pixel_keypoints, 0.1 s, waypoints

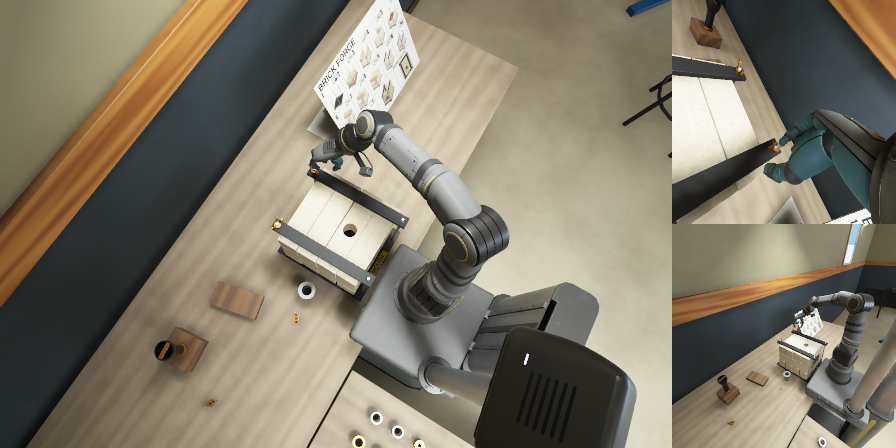R -24 -141 1053, 1 30 95, -100 -7 3, 19, tips 13 18 104, 13 62 105, 5 36 62. Base. Camera 1243, 0 -27 -96

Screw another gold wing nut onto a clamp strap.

R447420455467456455449458457t500499500i500501500m500500500 B500500500
